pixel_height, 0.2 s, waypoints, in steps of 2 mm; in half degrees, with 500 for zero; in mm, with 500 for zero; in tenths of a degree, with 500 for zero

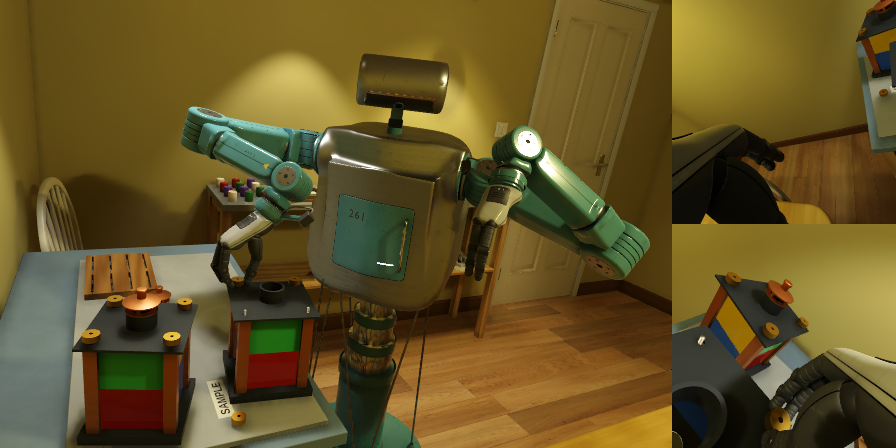R -149 406 877, 1 100 0, -90 1 -43, 18, tips 14 31 124, 24 64 125, 6 63 125. L 288 284 801, 0 100 0, 42 0 91, 96, tips 15 12 123, 21 -106 124, 4 -106 125. Base. Camera 1384, 3 29 96, 99 -11 0

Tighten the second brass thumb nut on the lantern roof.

R237279489501600501486t502511497i499497499m501495498 L477260550500500500500 B500501500
